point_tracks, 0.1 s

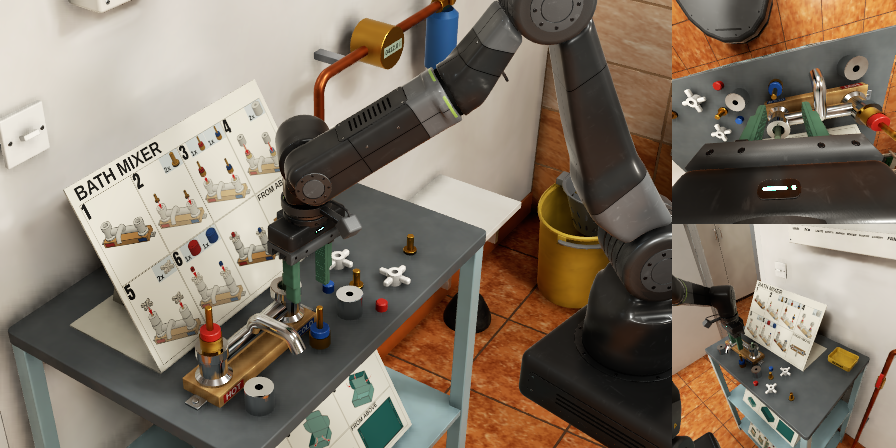R -40 87 1524, 0 83 56, -68 41 -61, 50. Base. Camera 1046, 0 -83 -56
0: (305.7, 213.8, 1.457)
1: (323.7, 272.5, 1.545)
2: (290.1, 294.3, 1.502)
base: (0.000, 0.000, 0.000)

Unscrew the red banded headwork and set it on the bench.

0: (289.1, 208.2, 1.435)
1: (311.3, 269.7, 1.520)
2: (271.3, 288.1, 1.485)
